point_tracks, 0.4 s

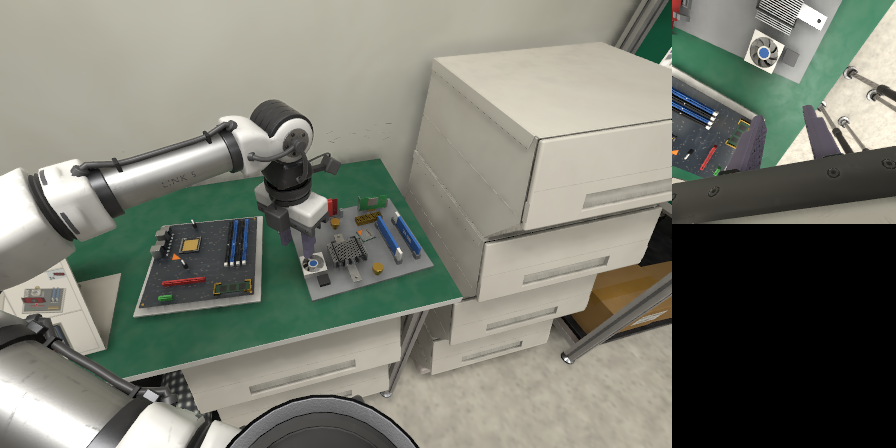R -69 36 565, 0 69 72, 83 40 -39, 41. Base. Camera 597, 0 -69 -72
0: (289.1, 192.3, 0.478)
1: (283.3, 236.2, 0.577)
2: (310.0, 250.7, 0.553)
base: (0.000, 0.000, 0.000)

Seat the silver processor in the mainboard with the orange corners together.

0: (338.1, 180.9, 0.563)
1: (328.4, 218.3, 0.666)
2: (347.8, 234.8, 0.634)
